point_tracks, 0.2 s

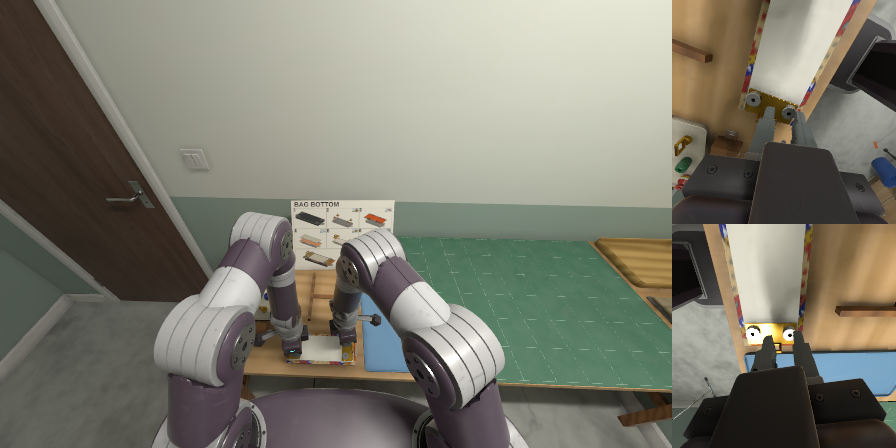R 31 366 789, 4 72 70, -16 -68 71, 25. L -126 387 766, 0 73 69, 15 68 -72, 25. Base. Camera 879, 0 -72 -69
0: (344.3, 320.4, 0.705)
1: (346.1, 343.9, 0.773)
2: (343.5, 329.8, 0.805)
10: (290.0, 330.3, 0.684)
11: (295.1, 354.2, 0.750)
12: (294.6, 339.3, 0.783)
base: (0.000, 0.000, 0.000)

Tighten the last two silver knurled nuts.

0: (345.7, 317.2, 0.712)
1: (346.6, 341.4, 0.778)
2: (343.1, 327.7, 0.810)
10: (289.6, 332.9, 0.679)
11: (295.3, 356.7, 0.746)
12: (293.8, 341.8, 0.778)
